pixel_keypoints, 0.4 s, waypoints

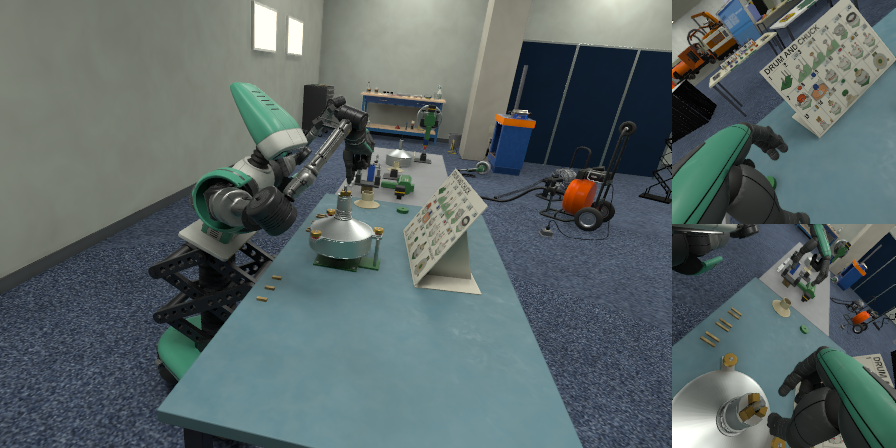R 45 -141 1217, -6 92 39, 24 -36 90, 11, tips 15 28 124, 15 66 125, 6 43 74, -10 40 66, -21 39 60. L 91 -293 1622, -1 97 25, -93 -10 36, 73, tips 15 -3 124, 23 -92 125, 6 -90 125, -10 -40 66, -21 -39 60. Base. Camera 598, 8 -93 -37

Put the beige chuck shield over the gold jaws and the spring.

R508360448504424454510420451t500500500i500499500m500500500r500500499l500500500 L532381582521419581538422592t500498500i500504500m500502500r500500500l500500500
